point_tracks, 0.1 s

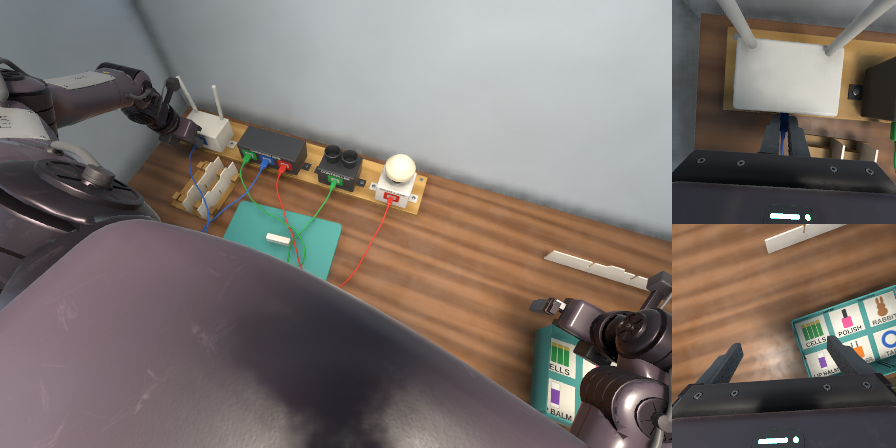R 402 174 563, 19 19 96, 83 50 -26, 110. L -384 -223 902, 12 14 98, 94 30 -16, 10. Base. Head 34 62. Camera 747, 0 -47 -88
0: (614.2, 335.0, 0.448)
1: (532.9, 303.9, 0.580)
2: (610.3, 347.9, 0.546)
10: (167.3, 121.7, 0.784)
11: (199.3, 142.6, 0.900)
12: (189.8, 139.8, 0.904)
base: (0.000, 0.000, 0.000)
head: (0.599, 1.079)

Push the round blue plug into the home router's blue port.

0: (614.1, 334.9, 0.448)
1: (532.8, 303.8, 0.580)
2: (610.2, 347.9, 0.546)
10: (166.6, 122.4, 0.783)
11: (201.4, 144.5, 0.897)
12: (186.4, 140.0, 0.905)
head: (0.597, 1.079)
